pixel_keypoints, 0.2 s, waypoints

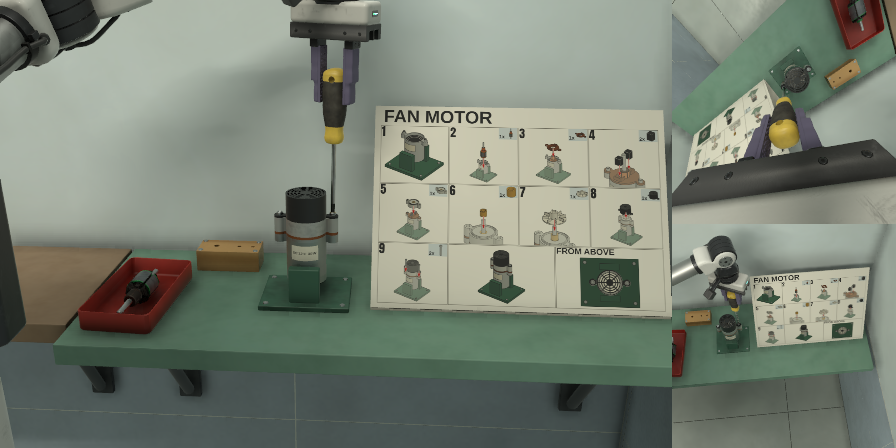R -2 -175 984, -1 94 34, -89 -16 42, 32. Camera 472, 0 -94 -34

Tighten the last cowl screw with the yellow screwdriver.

R500169501512310502484305498
